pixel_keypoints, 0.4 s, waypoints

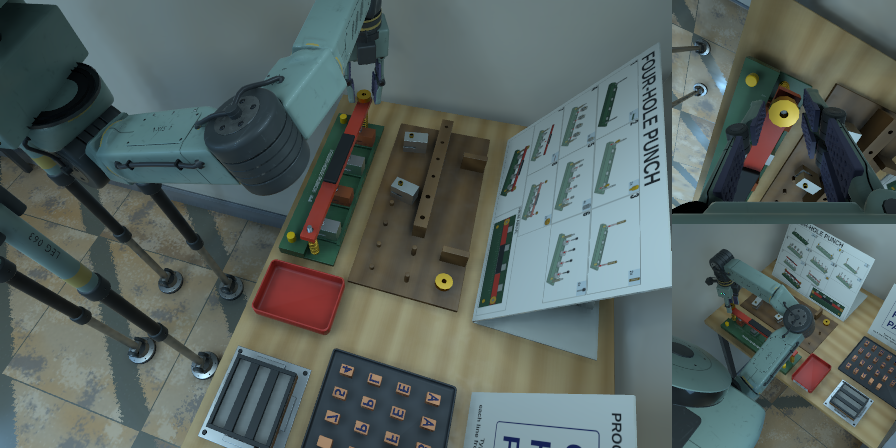R 57 -269 836, 7 52 85, 99 -13 0, 38. Base. Camera 687, -7 -52 -85

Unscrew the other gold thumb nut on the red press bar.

R526221499517291513537311484 B500500500
